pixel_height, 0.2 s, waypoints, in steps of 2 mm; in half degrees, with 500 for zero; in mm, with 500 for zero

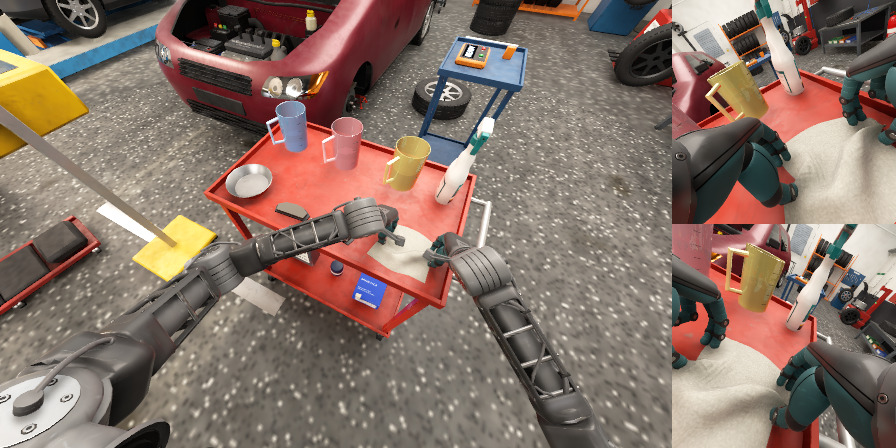R 274 577 260, -12 99 8, 49 -1 87, 31, tips 15 23 124, 24 69 126, 6 70 125, -10 41 64. L 149 576 329, 14 99 -7, -49 1 -87, 32, tips 15 -23 124, 24 -71 125, 6 -70 125, -10 -41 65. Camera 1444, 0 84 54, 100 0 0

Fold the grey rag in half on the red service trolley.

R435252443500500500502t500500500i500502500m500501500r500500501 L388230444500500500501t500501500i500500500m500500501r500500501
